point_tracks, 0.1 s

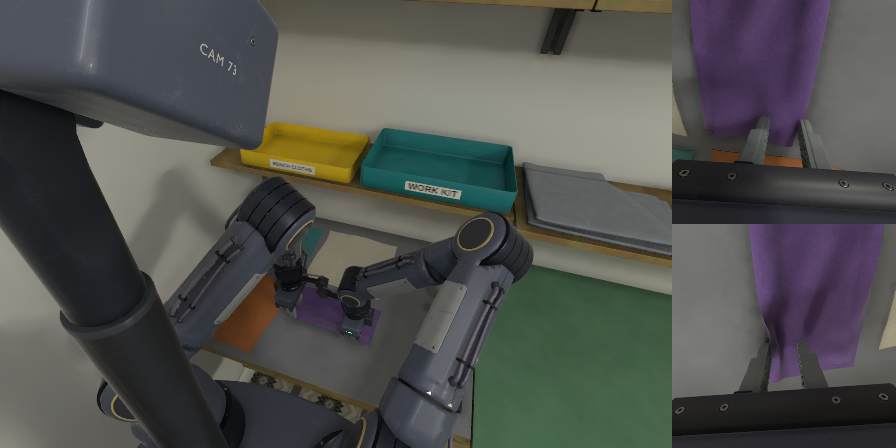R 55 281 930, 6 65 76, 32 -73 60, 28. L -113 235 979, 3 72 69, -33 66 -68, 31. Base. Camera 819, 1 -78 -62
0: (355.1, 307.5, 0.839)
1: (353.1, 336.9, 0.916)
2: (358.2, 320.5, 0.944)
10: (289.8, 281.0, 0.896)
11: (291.1, 314.5, 0.962)
12: (298.4, 299.5, 0.997)
base: (0.000, 0.000, 0.000)

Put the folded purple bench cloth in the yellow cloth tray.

0: (355.0, 307.1, 0.839)
1: (352.8, 336.8, 0.915)
2: (357.6, 321.4, 0.943)
10: (291.7, 277.6, 0.904)
11: (291.8, 312.6, 0.964)
12: (298.4, 300.2, 0.997)
